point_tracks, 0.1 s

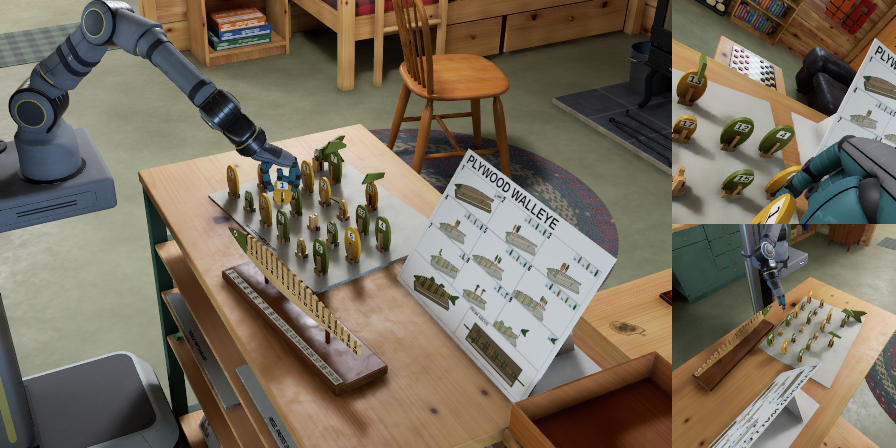R -108 -74 1800, 3 77 63, 99 4 -9, 21, tips 13 16 104, 13 61 105, 5 38 53. Base. Camera 1059, 0 -85 -53
0: (277.9, 137.1, 1.724)
1: (271.8, 186.0, 1.802)
2: (291.9, 186.8, 1.798)
3: (0.013, 0.016, 0.104)
4: (0.013, 0.061, 0.105)
5: (0.005, 0.038, 0.053)
base: (0.000, 0.000, 0.000)

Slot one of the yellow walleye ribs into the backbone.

0: (268.3, 143.0, 1.701)
1: (264.3, 193.1, 1.776)
2: (277.5, 192.1, 1.779)
3: (0.014, 0.034, 0.100)
4: (0.015, 0.044, 0.101)
